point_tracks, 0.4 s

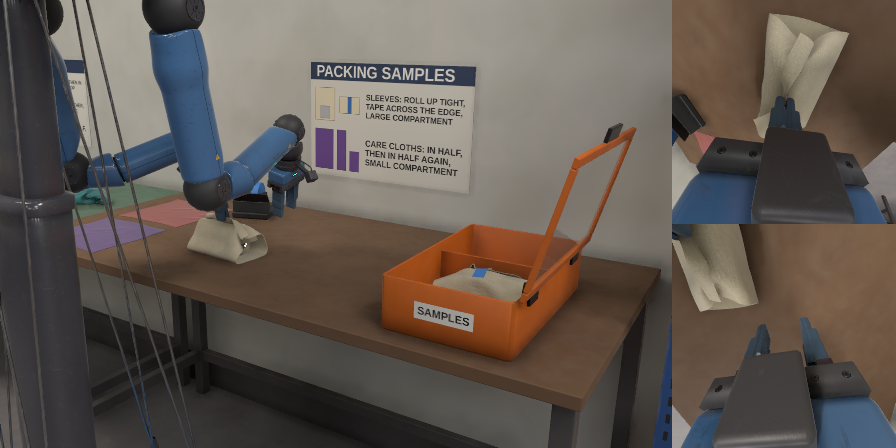R -134 -44 1771, -9 84 54, 54 -42 73, 45. L -299 -23 1781, 14 88 46, -57 46 -69, 2. Base. Camera 560, 0 -96 -27
0: (285.9, 165.9, 1.706)
1: (276.1, 211.4, 1.748)
2: (291.0, 201.4, 1.795)
10: (211.0, 172.6, 1.726)
11: (218.5, 216.0, 1.774)
12: (224.2, 212.2, 1.789)
base: (0.000, 0.000, 0.000)

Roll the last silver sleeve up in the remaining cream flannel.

10: (210.6, 172.9, 1.725)
11: (218.1, 216.2, 1.773)
12: (223.8, 212.6, 1.788)
